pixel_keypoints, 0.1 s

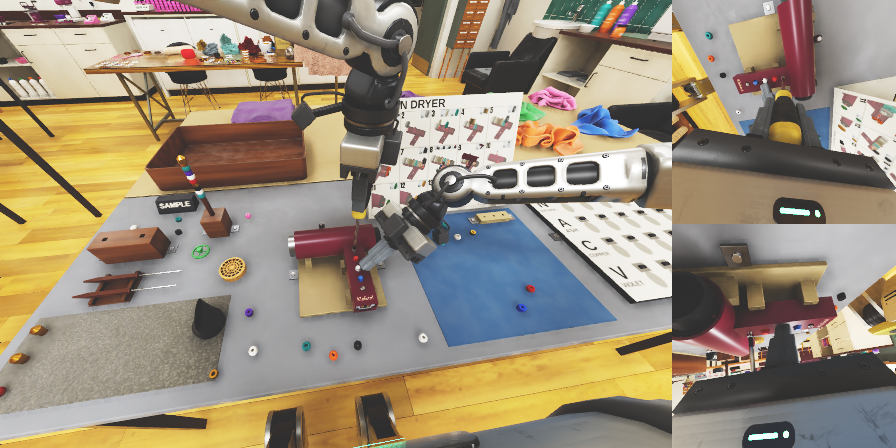R 63 79 448, -65 68 34, 38 68 -63, 0. L 42 -45 378, 0 68 73, 28 -71 65, 29. Base. Head -8 47. Camera 455, 0 -68 -73

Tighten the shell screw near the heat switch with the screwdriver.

R575499504528553504531564504 L531359510530454494517472523 B500500500
